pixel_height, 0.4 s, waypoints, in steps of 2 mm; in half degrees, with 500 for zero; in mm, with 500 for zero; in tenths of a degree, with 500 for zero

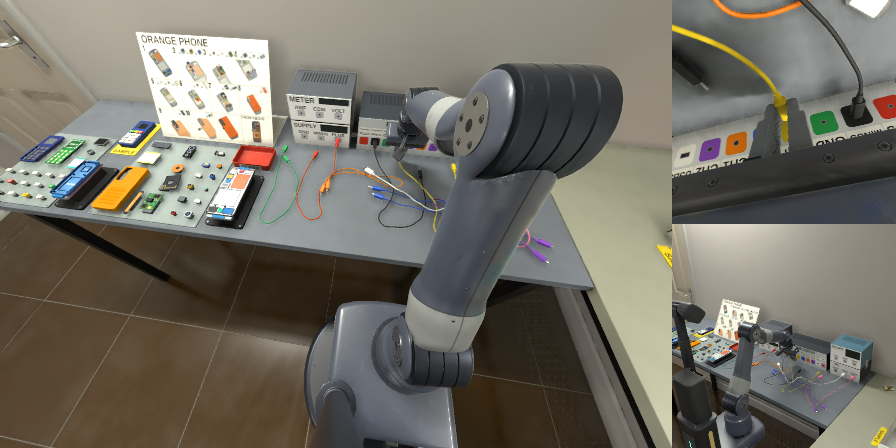R 204 484 586, 6 91 41, -99 0 14, 10. Base. Camera 1355, 0 84 54, 100 0 0

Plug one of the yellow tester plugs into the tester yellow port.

R398149435502500499490 B500500500
